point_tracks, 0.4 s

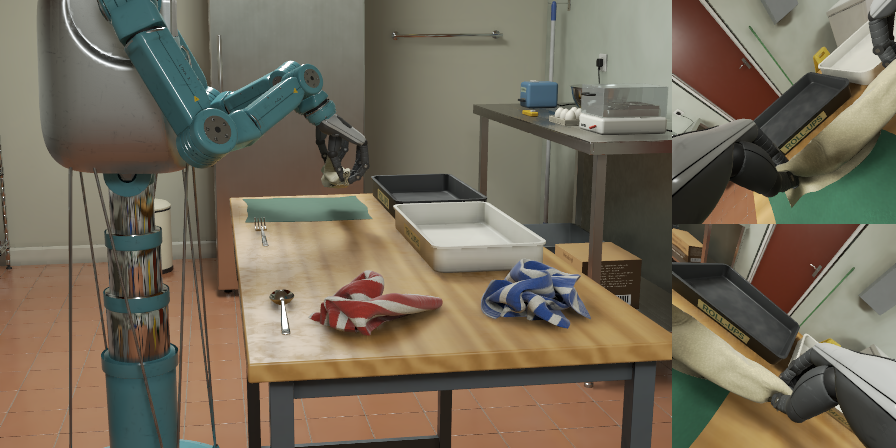R 21 -102 2047, -6 97 26, 100 4 7, 0, tips 15 41 122, 22 56 125, 5 57 124. L -7 -149 2266, 1 99 14, -100 2 -9, 0, tips 14 -36 125, 17 -50 125, 4 -48 126. Base. Camera 437, -1 -98 -21
0: (348.3, 119.9, 2.016)
1: (340.0, 175.3, 2.046)
2: (349.5, 175.7, 2.047)
3: (0.015, 0.041, 0.122)
4: (0.022, 0.056, 0.125)
5: (0.005, 0.057, 0.124)
10: (331.4, 109.2, 2.249)
11: (327.8, 160.3, 2.265)
12: (336.2, 160.1, 2.266)
13: (0.014, -0.036, 0.125)
14: (0.017, -0.050, 0.125)
15: (0.004, -0.048, 0.126)
base: (0.000, 0.000, 0.000)

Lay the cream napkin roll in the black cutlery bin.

0: (348.3, 119.8, 2.017)
1: (340.1, 175.2, 2.047)
2: (349.4, 175.6, 2.048)
3: (0.016, 0.053, 0.118)
4: (0.021, 0.046, 0.121)
5: (0.005, 0.053, 0.122)
10: (331.5, 109.2, 2.250)
11: (327.8, 160.2, 2.265)
12: (336.2, 160.1, 2.267)
13: (0.017, -0.057, 0.117)
14: (0.019, -0.036, 0.120)
15: (0.005, -0.040, 0.121)
base: (0.006, 0.024, 0.001)
